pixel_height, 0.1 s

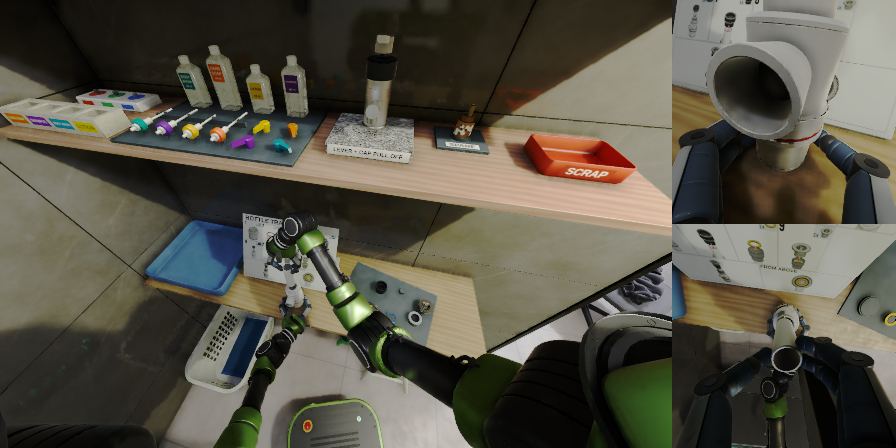R -170 672 418, -1 100 0, 100 1 0, 24, tips 0 -20 145, 12 21 146, -12 21 147. L -167 907 412, -7 22 97, 100 0 7, 50, tips 0 34 145, 12 -33 146, -12 -34 146. Base. Camera 934, 0 73 68, 100 0 0

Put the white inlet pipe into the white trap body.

R286267260499500499485t500509498i500492498m500491498 L295299023499500500485t500471491i500525493m500527493 B500500500
